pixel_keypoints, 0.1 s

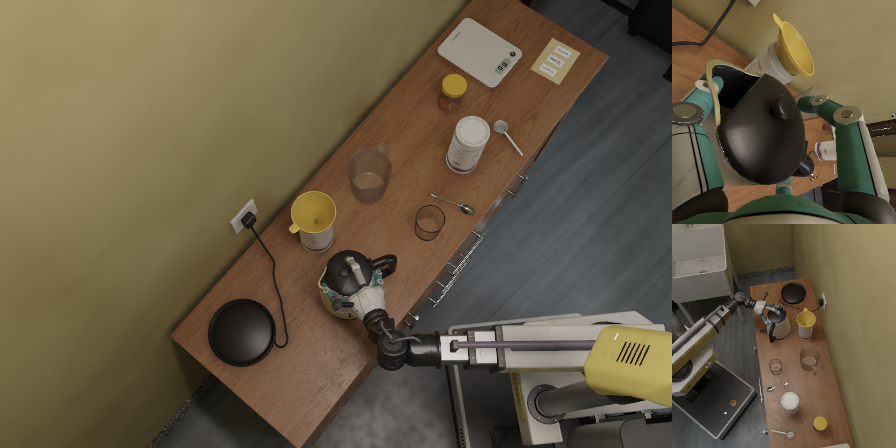R 32 109 1570, -37 -70 61, 79 -59 -19, 111, tips 0 -79 146, 23 13 147, -73 42 145. Camera 1721, -2 -34 -94

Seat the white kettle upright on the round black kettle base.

R531621500492585500532543501t500502501i495497500m500500500
